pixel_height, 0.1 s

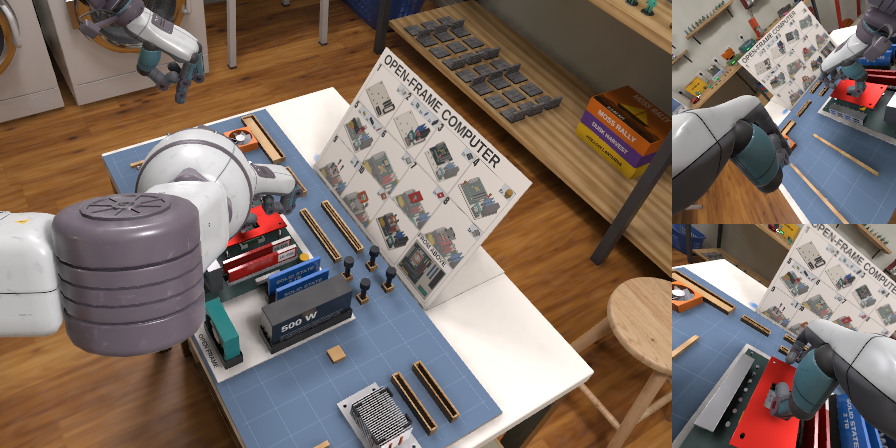R -61 869 775, 1 100 3, 86 -2 51, 23, tips 25 28 134, 25 88 136, 9 55 78. L -246 743 973, 0 100 0, -100 0 -9, 0, tips 30 -54 100, 26 -60 154, 8 -54 93. Camera 926, 6 75 66, 100 -8 0

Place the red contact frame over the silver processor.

R266218057508501507485t500509497i501491497m500500500 L178093183500500500500t501500501i500500500m500500501
